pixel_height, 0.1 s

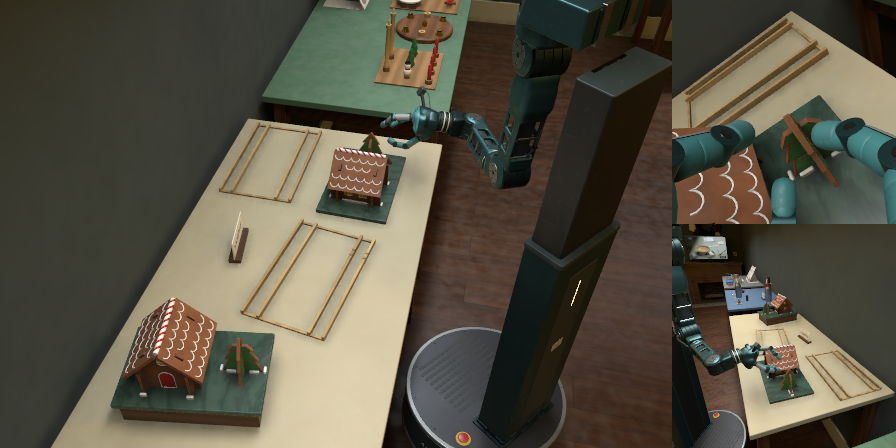R 162 1129 1648, -82 45 35, 55 77 31, 45, tips 0 -31 153, 26 15 152, -26 15 153. Base. Camera 1284, 0 68 74, 100 0 0

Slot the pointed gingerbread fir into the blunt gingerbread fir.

R397122185500500500510t500495500i505503500m495503500 B500500500
